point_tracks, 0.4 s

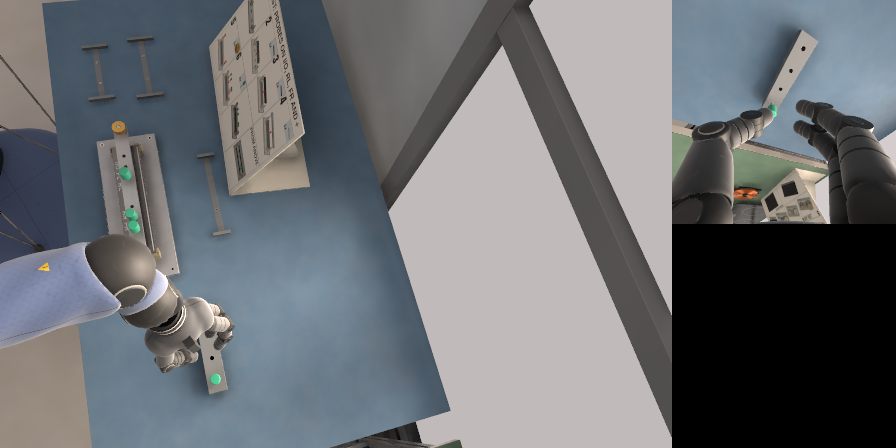R -243 221 951, 5 45 89, 76 -59 25, 28, tips 0 -26 177, 15 25 178, -15 24 178. Base. Camera 2002, 16 -34 -93
0: (180.2, 327.0, 0.843)
1: (190.1, 353.5, 0.945)
2: (211.9, 336.3, 0.957)
3: (0.000, -0.026, 0.177)
4: (0.015, 0.025, 0.178)
5: (-0.015, 0.024, 0.178)
base: (0.000, 0.000, 0.000)

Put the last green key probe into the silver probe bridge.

0: (210.1, 366.4, 0.851)
1: (204.0, 381.7, 0.954)
2: (225.9, 364.5, 0.970)
3: (0.000, -0.026, 0.176)
5: (-0.015, 0.025, 0.178)
base: (0.000, 0.000, -0.001)
